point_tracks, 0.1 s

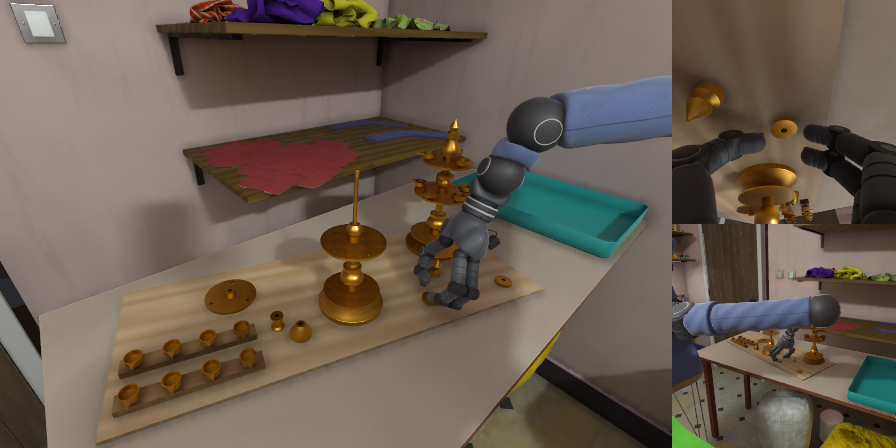R 190 139 675, -40 87 29, 21 39 -90, 42, tips 0 -33 159, 15 32 160, -15 31 160. Camera 478, 2 -87 -49
0: (458.8, 240.8, 0.640)
1: (422.0, 282.9, 0.703)
2: (436.0, 300.6, 0.647)
3: (0.000, -0.033, 0.159)
4: (0.015, 0.032, 0.160)
5: (-0.015, 0.031, 0.160)

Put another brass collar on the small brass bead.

0: (458.1, 245.2, 0.645)
1: (421.4, 286.6, 0.707)
2: (435.3, 304.5, 0.652)
5: (-0.015, 0.032, 0.160)
